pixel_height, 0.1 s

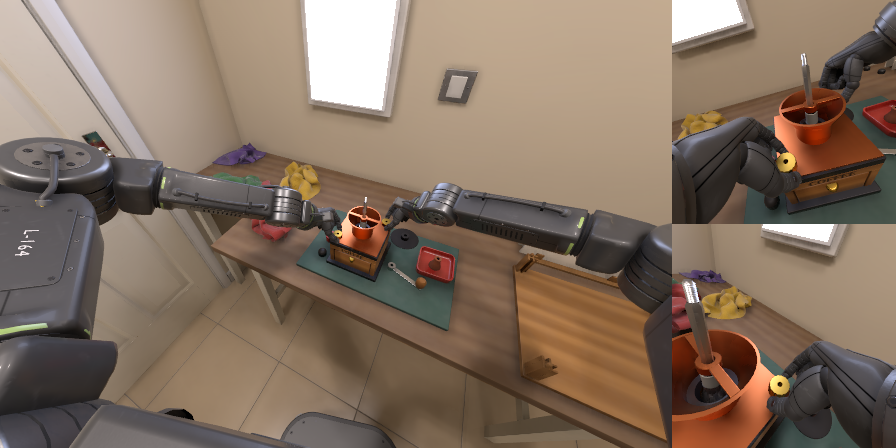R 146 450 456, -42 90 4, 12 2 99, 13, tips 13 22 105, 12 58 106, 6 37 55, -8 34 50, -18 33 45. L 4 448 408, 41 90 -12, -25 -2 -97, 13, tips 14 -23 104, 13 -59 105, 5 -37 55, -8 -34 50, -18 -34 45. Base. Camera 575, 0 70 71, 100 0 0

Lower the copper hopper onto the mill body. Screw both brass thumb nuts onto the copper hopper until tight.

R386221127501454501506t499495500i500504500m500500502r500500501l500500501 L336233130502453499506t499505500i499496500m500500502r500500501l500500501 B500500500
